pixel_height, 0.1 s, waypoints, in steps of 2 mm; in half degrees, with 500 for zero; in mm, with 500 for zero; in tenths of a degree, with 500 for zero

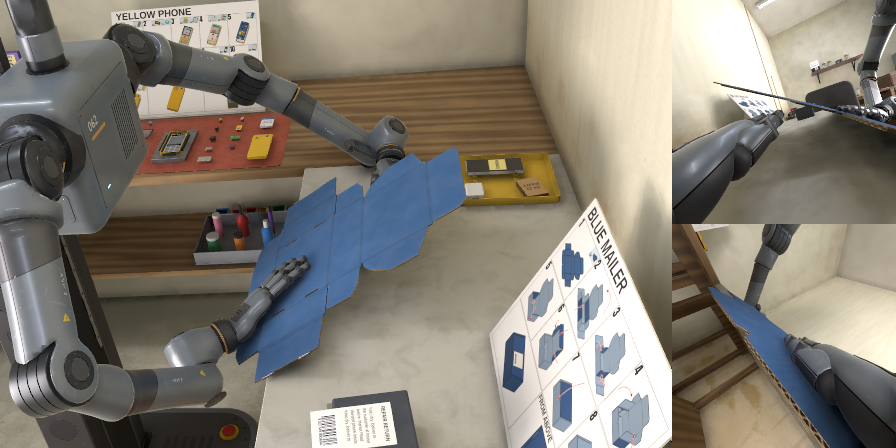R -172 941 1120, 78 55 29, 33 -77 54, 28, tips 57 104 74, 33 143 96, 6 153 101, -22 144 97. L 12 881 1346, -24 76 -61, -29 54 79, 28, tips 57 -103 74, 33 -142 96, 6 -153 102, -22 -144 97. Base. Camera 1686, -5 55 83, 100 10 0

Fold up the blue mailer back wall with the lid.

R295315370499501502499t501500500i500499500m500499501r500497503 L381225403501496500499i500500500m500500500r500500501 B500500500
